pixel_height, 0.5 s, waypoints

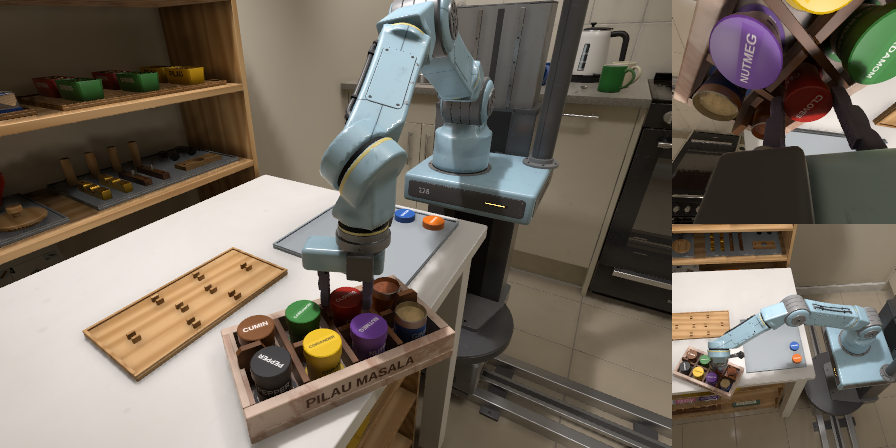R 25 334 419, -1 100 -1, -99 -1 17, 46. Base. Camera 400, -2 46 89, 100 3 0

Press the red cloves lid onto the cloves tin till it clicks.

R362298066500500499515 B500500500
